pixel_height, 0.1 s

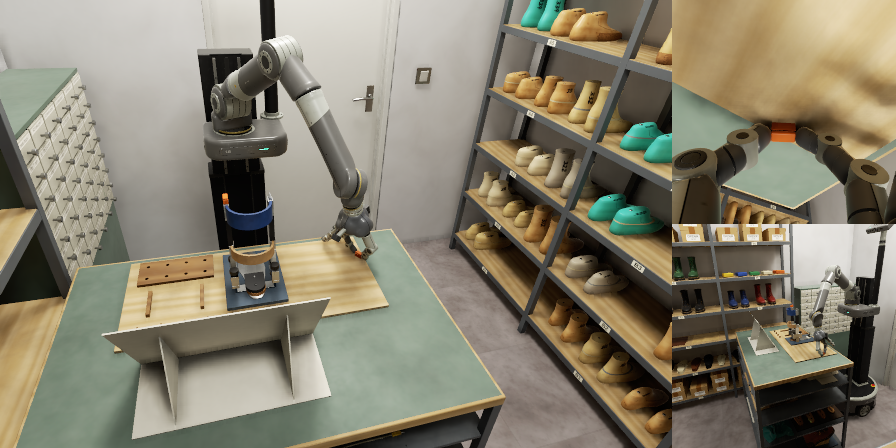R 107 824 1111, 16 97 18, -74 0 67, 23, tips 0 -25 176, 30 122 159, 0 21 178, -30 125 157. Base. Camera 858, 2 55 84, 100 -4 0

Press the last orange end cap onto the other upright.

R358250033500500500484t500505499i500502498m500495498r500499501 B500500500
